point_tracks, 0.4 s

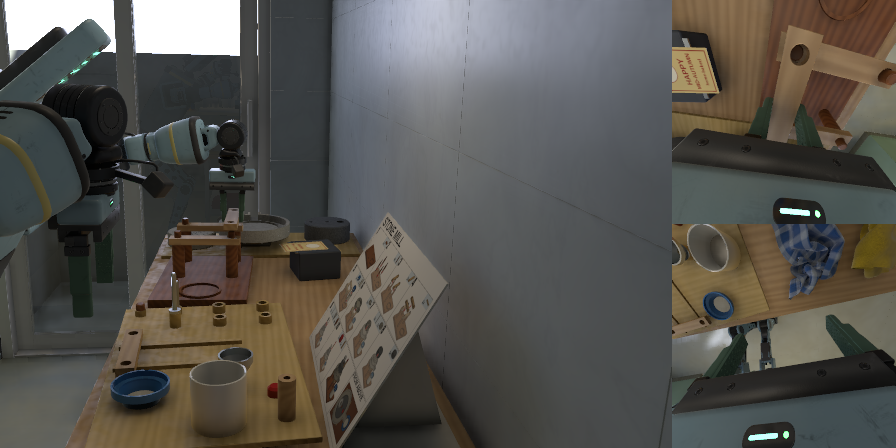R -292 78 805, -3 97 24, 13 24 -96, 110. L -262 -18 1689, -3 97 24, -100 -1 -9, 31. Base. Camera 1358, 3 -97 -24
0: (88.4, 190.3, 0.777)
1: (104.8, 271.2, 0.867)
2: (81.0, 307.1, 0.742)
10: (231.5, 169.0, 1.659)
11: (221.6, 215.6, 1.686)
12: (241.9, 215.9, 1.691)
base: (0.000, 0.000, 0.000)

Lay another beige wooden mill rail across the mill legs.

10: (232.5, 172.1, 1.660)
11: (228.7, 218.6, 1.689)
12: (236.6, 218.7, 1.691)
